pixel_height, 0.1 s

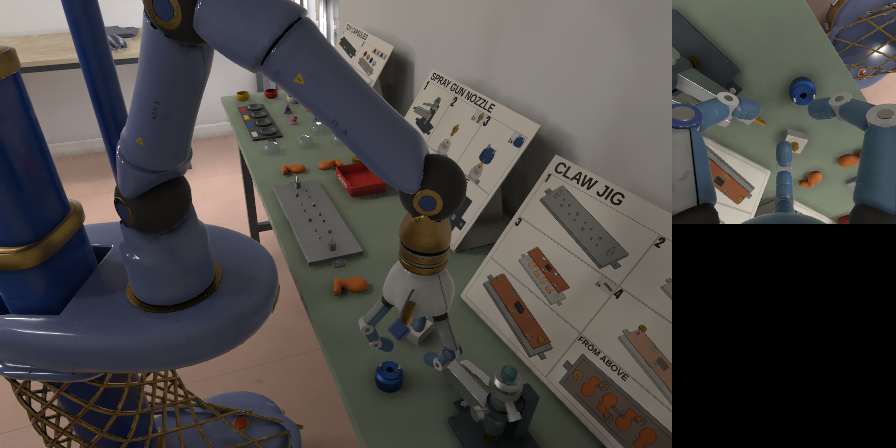R 102 505 453, -1 100 0, -60 0 80, 51, tips 0 -33 134, 29 17 135, -29 17 135. Base. Camera 605, 0 55 83, 100 1 0

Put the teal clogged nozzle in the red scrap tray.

R440336145500500500501t500500499i500500500m500500500 B500500500
